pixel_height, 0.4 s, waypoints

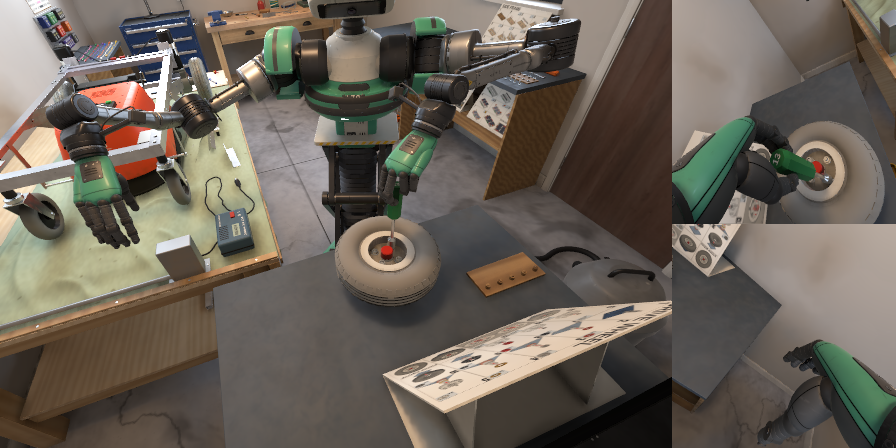R -448 409 471, 0 100 0, 39 0 -92, 95, tips 15 -8 124, 21 102 126, 4 102 125, -12 103 122, -27 100 104. L 101 427 533, -1 100 -1, 72 1 69, 23, tips 15 -28 124, 24 -67 125, 7 -64 126, -10 -43 56, -22 -42 51. Base. Camera 690, -5 69 73, 100 7 0

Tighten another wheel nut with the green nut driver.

R131221281500500500501t500499500i500501499m500500500l500501499 L396194262500500500505t500503500i500498500m500497500r500501500l500500500 B500500500
